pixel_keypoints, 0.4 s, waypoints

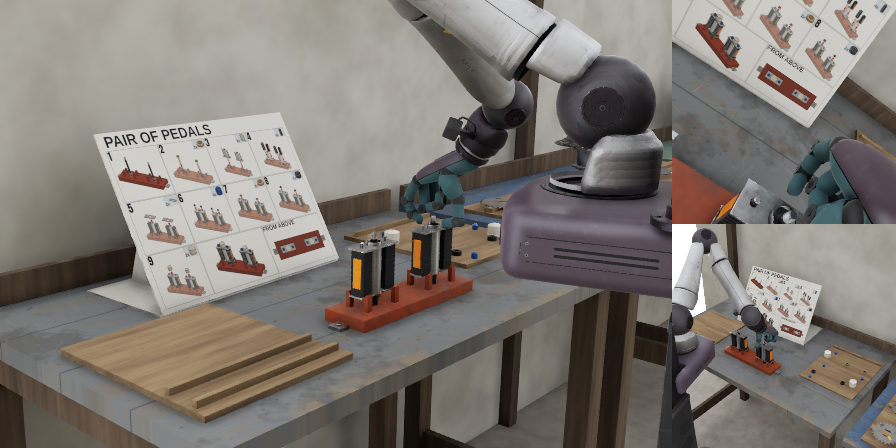R 157 6 1438, -5 98 17, -74 -15 66, 24, tips 17 19 107, 17 73 108, 6 44 65, -10 42 57, -22 41 52. Base. Camera 1261, 1 -97 -24

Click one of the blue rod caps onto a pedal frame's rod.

R600372508608483507584477509t500500500i500502500m500500508r500499507l501497506 B500500500
